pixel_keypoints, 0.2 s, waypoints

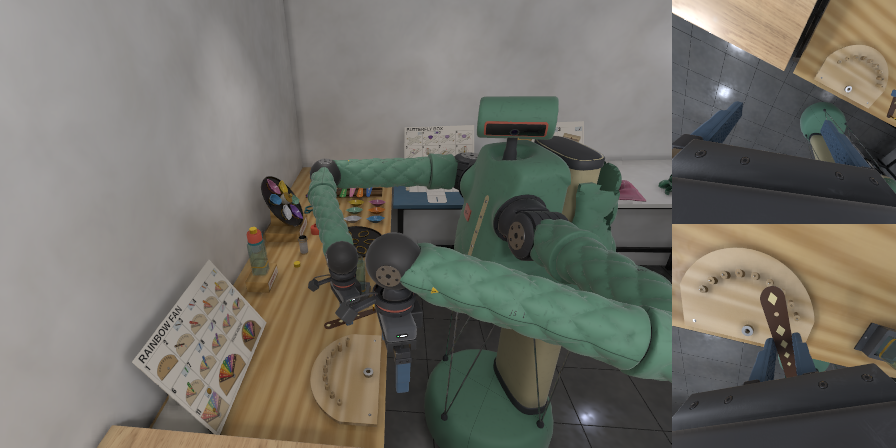R 32 271 1140, 8 87 48, -36 -42 83, 24. L 105 240 705, 7 88 47, -9 -47 88, 110. Base. Camera 934, -7 -88 -47

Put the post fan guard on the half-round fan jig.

R504619460511674465504664458 L557620500549659500565742500
